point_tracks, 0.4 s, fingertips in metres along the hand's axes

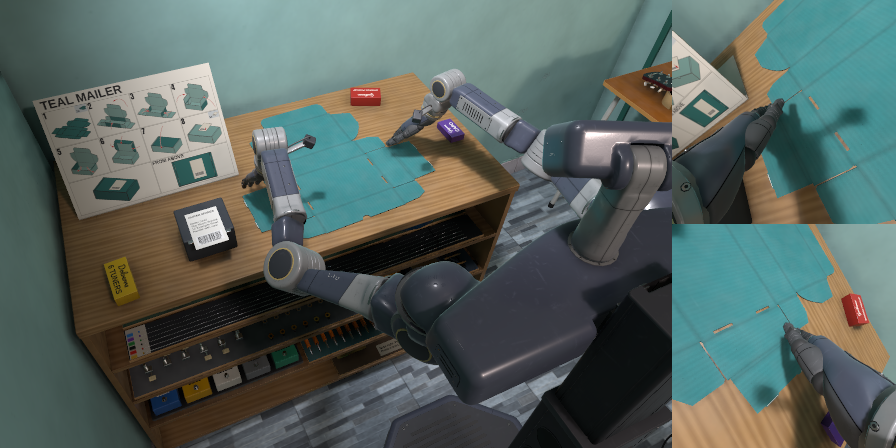R 230 -199 1488, 23 79 58, -72 -26 64, 27, tips 56 104 74, 26 141 100, 5 150 106, -17 145 97, -40 122 85. L -151 -56 1353, 14 83 53, 45 43 -79, 28, tips 55 -104 74, 27 -141 100, 4 -154 102, -18 -145 97, -40 -123 85. Base. Camera 1839, 1 -66 -75
0: (411.0, 113.1, 1.419)
1: (424.1, 153.4, 1.473)
2: (410.3, 150.4, 1.503)
3 thumb: (0.056, 0.104, 0.074)
4 index: (0.026, 0.141, 0.100)
5 middle: (0.005, 0.150, 0.106)
6 ring: (-0.017, 0.145, 0.097)
7 little: (-0.040, 0.122, 0.085)
10: (265.7, 158.7, 1.289)
11: (279.1, 204.8, 1.334)
12: (272.2, 197.3, 1.372)
13 thumb: (0.055, -0.104, 0.074)
14 index: (0.027, -0.141, 0.100)
15 middle: (0.004, -0.154, 0.102)
16 ring: (-0.018, -0.145, 0.097)
17 little: (-0.040, -0.123, 0.085)
base: (0.000, 0.000, 0.000)

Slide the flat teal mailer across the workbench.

0: (410.8, 115.8, 1.425)
1: (423.8, 155.9, 1.479)
2: (410.1, 152.8, 1.509)
4 index: (0.026, 0.144, 0.097)
5 middle: (0.005, 0.153, 0.102)
6 ring: (-0.017, 0.145, 0.098)
10: (265.9, 161.8, 1.296)
11: (279.2, 207.6, 1.341)
12: (272.4, 200.1, 1.379)
13 thumb: (0.055, -0.104, 0.075)
14 index: (0.027, -0.144, 0.096)
16 ring: (-0.017, -0.145, 0.098)
